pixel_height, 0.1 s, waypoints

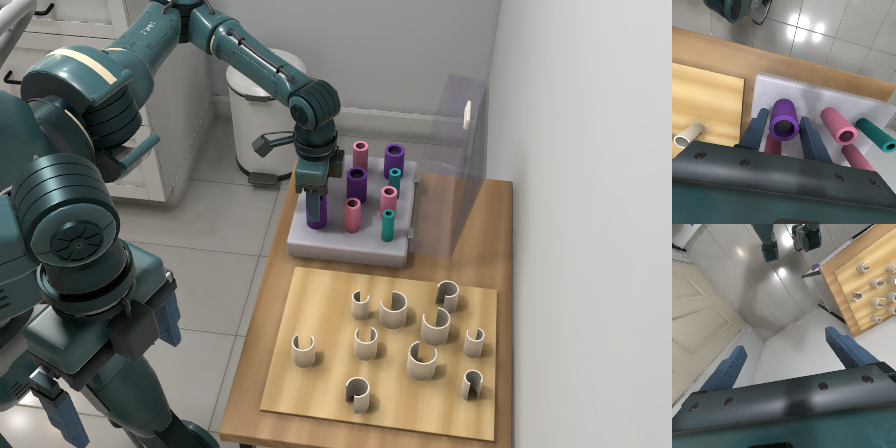R -185 598 391, 0 100 0, 52 0 85, 110. L -35 953 973, -1 100 1, 15 -1 99, 44. Base. Camera 1040, 0 72 70, 100 0 0

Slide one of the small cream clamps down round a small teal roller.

R123379442 L316188125499535500500 B500500500
